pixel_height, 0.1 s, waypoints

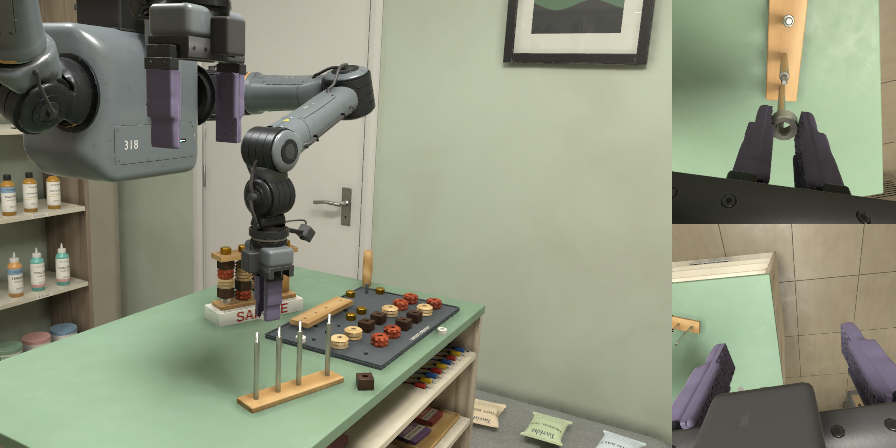R -139 49 674, 0 100 0, -43 0 -90, 94. L -107 388 1095, 0 100 0, 56 0 -83, 22. Base. Camera 563, 1 20 98, 100 -4 0

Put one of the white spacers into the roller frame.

R198132515 L252313176500488500478 B501500500
